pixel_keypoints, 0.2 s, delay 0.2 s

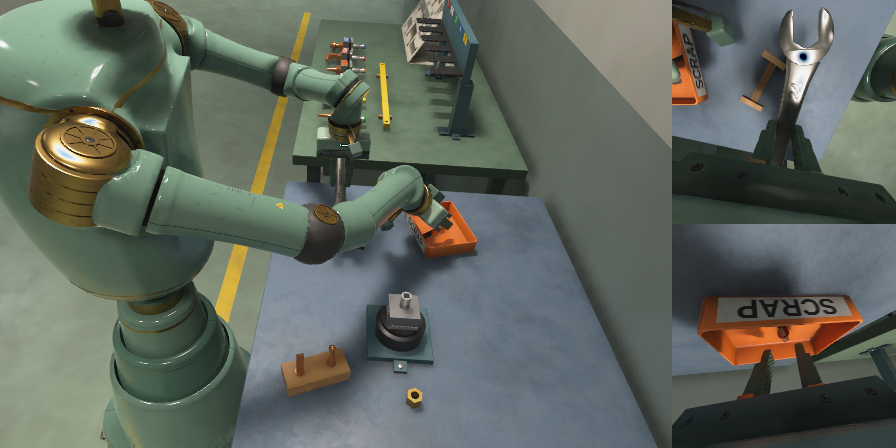R 244 -11 1089, 57 30 77, -53 -58 62, 30. L 10 -98 1059, -5 75 66, -100 -4 -3, 23. Base. Camera 740, 5 -75 -65

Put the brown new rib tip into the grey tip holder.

R581438444611480448596461450 L507363499499433500508433499 B500500500
